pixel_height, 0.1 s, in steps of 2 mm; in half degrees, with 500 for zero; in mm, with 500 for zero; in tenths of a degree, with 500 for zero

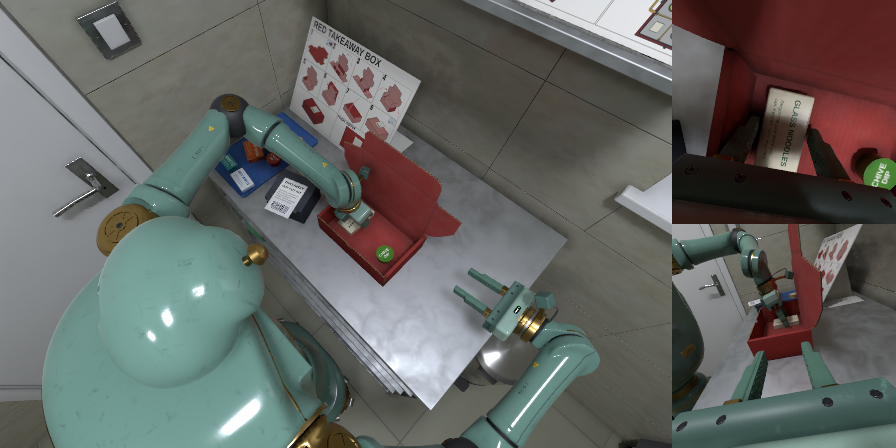R 262 688 202, -69 21 69, 70 -1 71, 45. L 27 794 433, 18 97 18, 70 1 -72, 62. Base. Camera 1670, -4 89 46, 100 4 0

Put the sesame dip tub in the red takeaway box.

R466282491500500500500 L355214440500500500507 B500500500
